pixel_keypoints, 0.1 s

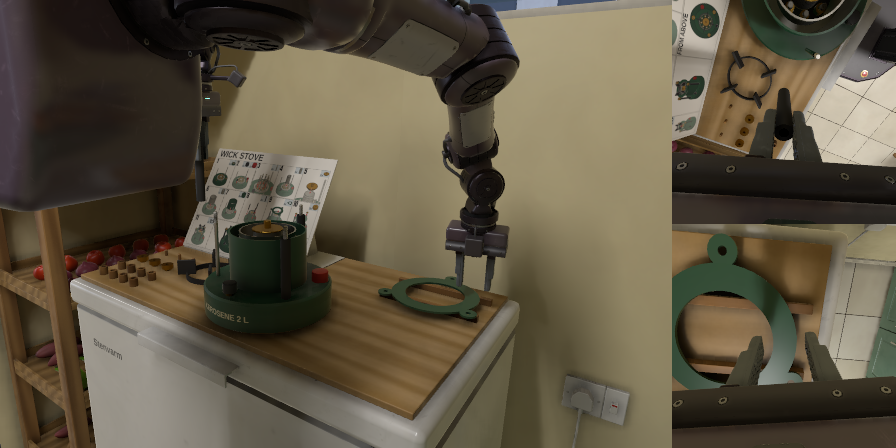R 276 115 912, 5 92 39, 91 12 -40, 43. L -272 -140 906, -2 97 25, -26 24 -94, 16. Base. Camera 407, 2 -97 -25

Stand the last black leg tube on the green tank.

R640503500620580500652588500 L369290454367388458376387453 B500500500
